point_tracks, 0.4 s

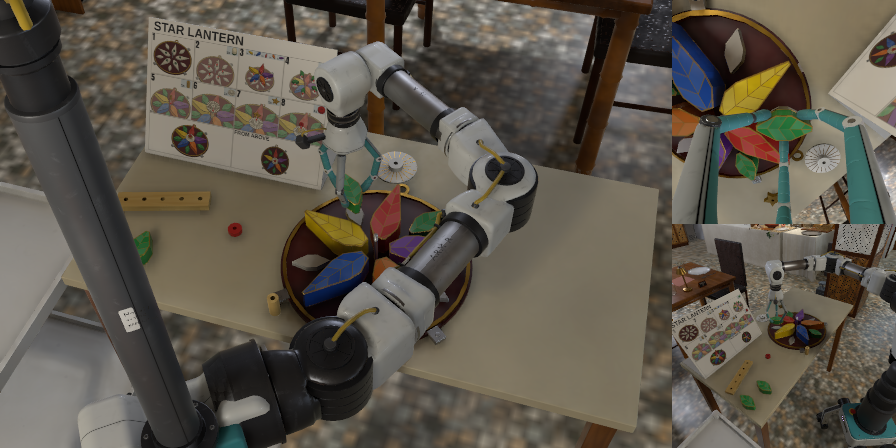R 25 -66 1613, 5 62 78, 21 -77 60, 46, tips 0 -29 199, 25 15 199, -26 15 200. Base. Camera 1304, -4 -63 -78
0: (344.8, 148.5, 1.520)
1: (344.2, 202.6, 1.593)
2: (350.8, 178.0, 1.633)
3: (0.000, -0.029, 0.199)
4: (0.025, 0.015, 0.199)
5: (-0.026, 0.015, 0.200)
base: (0.000, 0.000, 0.000)

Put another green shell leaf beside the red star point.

0: (348.3, 160.1, 1.548)
1: (348.7, 209.9, 1.626)
2: (353.4, 190.8, 1.657)
3: (0.000, -0.026, 0.199)
4: (0.019, 0.013, 0.198)
5: (-0.019, 0.011, 0.198)
